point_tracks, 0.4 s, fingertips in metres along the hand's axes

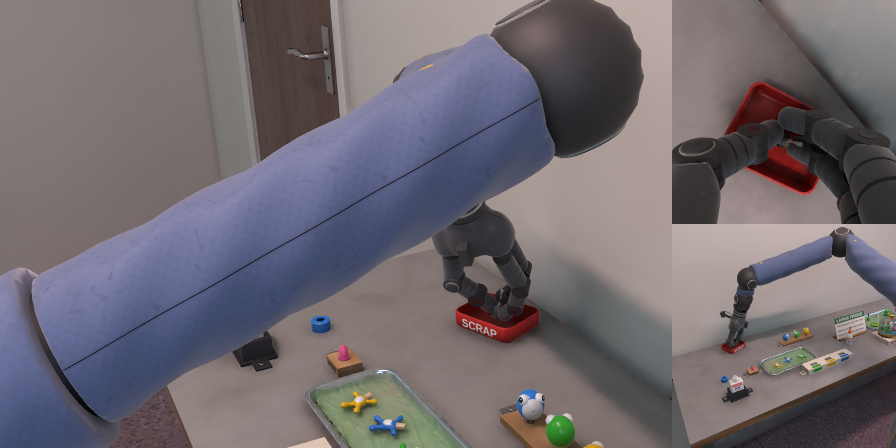R 228 109 1336, 34 72 60, 89 -5 -45, 0, tips 0 -12 177, 15 4 175, -15 13 179. Camera 638, -9 -93 -36
0: (473.8, 239.9, 1.263)
1: (488.6, 300.0, 1.340)
2: (502.2, 299.8, 1.331)
3 thumb: (0.000, -0.012, 0.177)
4 index: (0.015, 0.004, 0.175)
5 middle: (-0.015, 0.013, 0.179)

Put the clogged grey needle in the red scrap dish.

0: (474.4, 246.7, 1.267)
1: (489.1, 306.2, 1.343)
2: (502.7, 306.1, 1.334)
3 thumb: (0.000, -0.005, 0.173)
5 middle: (-0.015, 0.001, 0.174)
